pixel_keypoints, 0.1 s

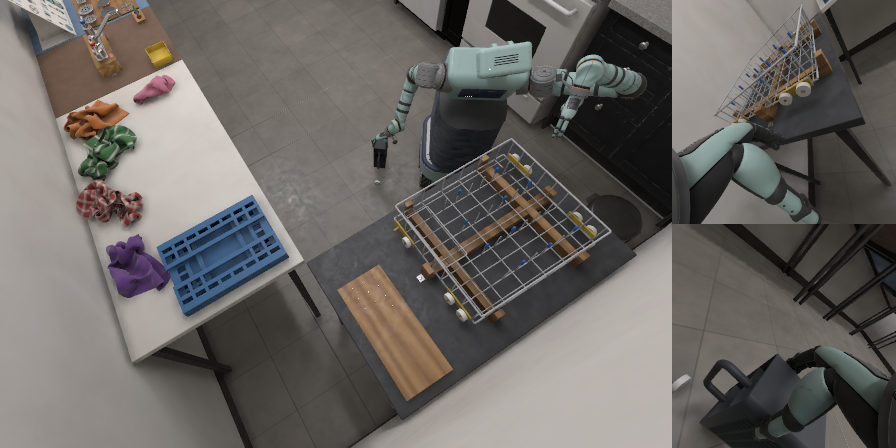R 271 -477 2282, 12 47 88, -97 -15 21, 70, tips 11 -1 105, 19 83 106, 5 80 106. L 819 -362 1378, 10 44 89, 39 -84 38, 81, tips 12 10 103, 20 -89 104, 5 -89 105. Base. Camera 2101, -10 -44 -89

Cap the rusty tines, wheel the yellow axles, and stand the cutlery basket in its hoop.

R543363502548383503537382501t501532498i500489502m499478497 L735317500t500500500i500501500m500500500 B500500500
